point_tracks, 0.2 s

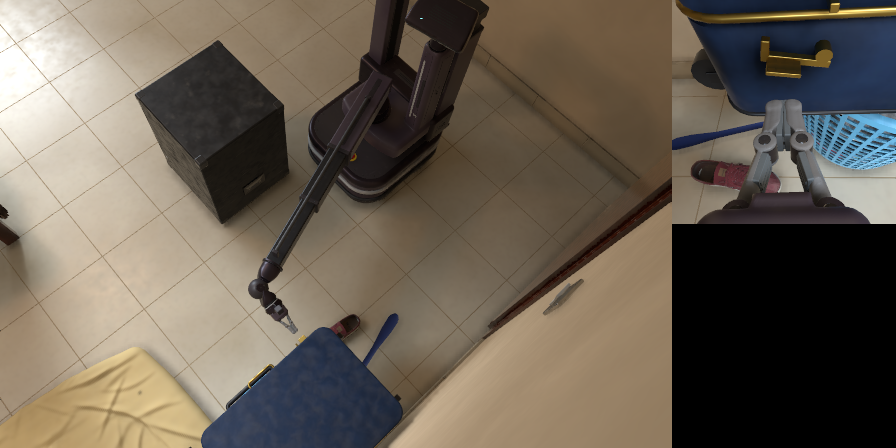R -151 380 2076, 64 76 6, -72 63 -29, 0. Camera 2560, 4 -39 -92
0: (271.2, 303.8, 2.069)
1: (295.0, 327.1, 2.079)
2: (290.9, 330.9, 2.073)

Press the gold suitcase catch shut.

0: (272.6, 306.2, 2.070)
1: (296.2, 329.2, 2.087)
2: (292.1, 333.0, 2.081)
